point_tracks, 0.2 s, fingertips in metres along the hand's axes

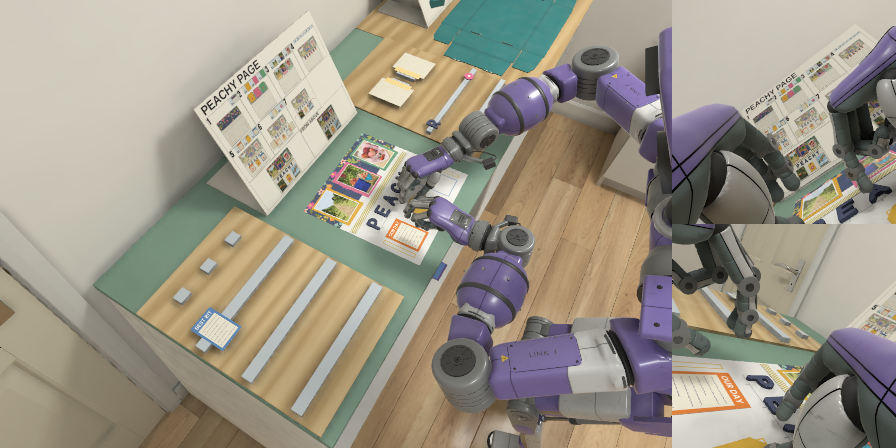R 176 -59 1164, -33 76 55, -88 -4 -48, 11, tips 14 27 125, 16 64 125, 6 43 75, -10 40 66. L 178 -13 1081, -61 12 78, 61 70 37, 20, tips 14 -30 124, 24 -65 125, 6 -64 125, -10 -40 66. Base. Camera 947, 0 -57 -82
0: (430.6, 156.1, 1.098)
1: (413.6, 198.6, 1.171)
2: (403.1, 197.8, 1.156)
3 thumb: (0.014, 0.027, 0.125)
4 index: (0.016, 0.064, 0.125)
5 middle: (0.006, 0.043, 0.075)
6 ring: (-0.010, 0.040, 0.066)
10: (458.7, 209.2, 0.987)
11: (419.8, 223.2, 1.088)
12: (410.0, 210.6, 1.074)
13 thumb: (0.014, -0.030, 0.124)
14 index: (0.024, -0.065, 0.125)
15 middle: (0.006, -0.064, 0.125)
16 ring: (-0.010, -0.040, 0.066)
base: (0.000, 0.000, 0.000)

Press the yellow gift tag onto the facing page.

0: (430.3, 157.6, 1.102)
1: (413.3, 199.9, 1.175)
2: (403.2, 199.1, 1.161)
3 thumb: (0.015, 0.029, 0.124)
4 index: (0.015, 0.063, 0.125)
6 ring: (-0.011, 0.040, 0.066)
10: (439.4, 220.3, 0.964)
11: (401.5, 232.9, 1.065)
12: (391.4, 220.2, 1.051)
13 thumb: (0.015, -0.031, 0.124)
16 ring: (-0.010, -0.040, 0.065)
